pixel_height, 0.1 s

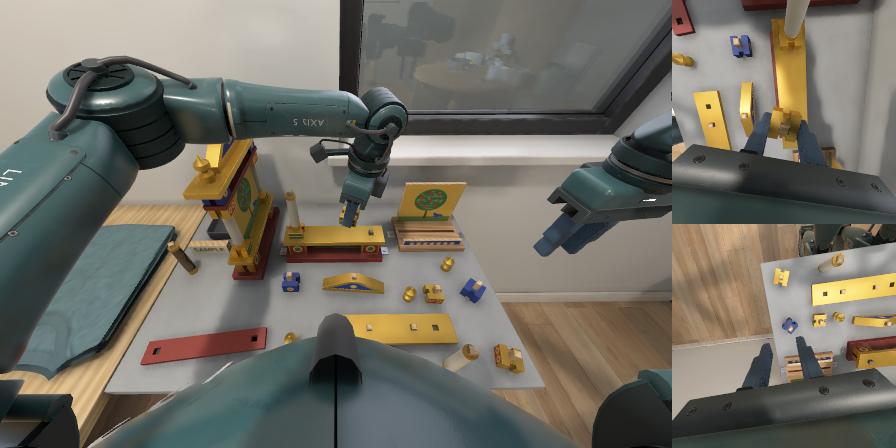R 330 259 209, 0 100 0, -99 0 -11, 34. L 31 329 350, -17 98 5, 29 0 96, 35. Base. Head 0 46. Camera 491, 0 72 70, 100 0 0

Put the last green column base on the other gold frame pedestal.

R558244231 L359212147501482500490 B500500500
